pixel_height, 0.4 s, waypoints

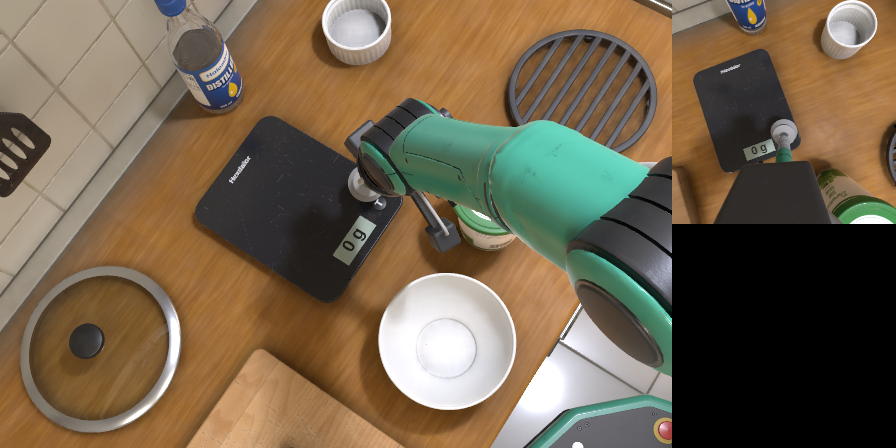R -71 913 346, -21 95 24, 77 1 64, 40. Camera 965, -11 95 31, 99 12 0

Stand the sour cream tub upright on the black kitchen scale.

R390166128497508498500
